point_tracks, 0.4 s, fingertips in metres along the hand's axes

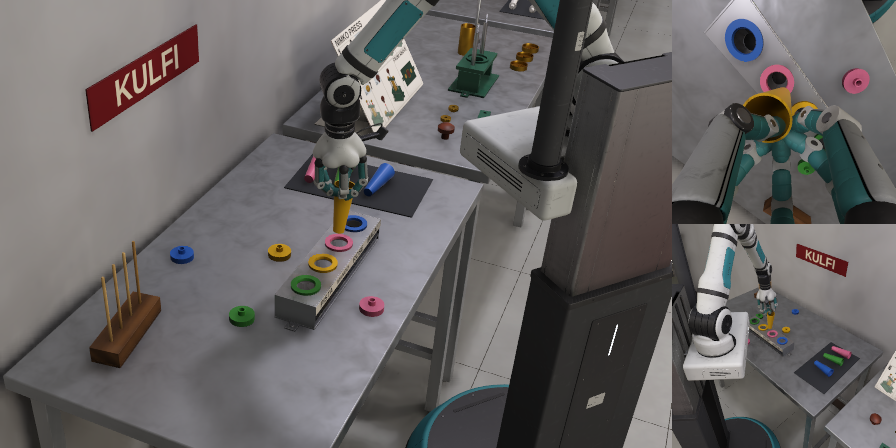R 7 -64 1768, -1 79 61, -43 55 -71, 0, tips 0 -12 142, 16 -1 144, 5 2 138, -5 2 138, -15 -2 144. Base. Camera 1123, 4 -83 -55
0: (338.7, 143.0, 1.694)
1: (340.2, 189.6, 1.775)
2: (336.1, 194.6, 1.761)
3 thumb: (0.000, -0.012, 0.142)
4 index: (0.016, -0.001, 0.144)
5 middle: (0.005, 0.002, 0.138)
6 ring: (-0.005, 0.002, 0.138)
7 little: (-0.015, -0.002, 0.144)
base: (0.000, 0.000, 0.000)

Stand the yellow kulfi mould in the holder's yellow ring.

0: (315.4, 169.0, 1.629)
1: (320.9, 211.8, 1.718)
2: (316.5, 218.1, 1.706)
3 thumb: (0.000, 0.000, 0.135)
4 index: (-0.008, 0.003, 0.128)
5 middle: (-0.005, -0.006, 0.130)
6 ring: (0.004, -0.006, 0.130)
7 little: (0.008, 0.001, 0.128)
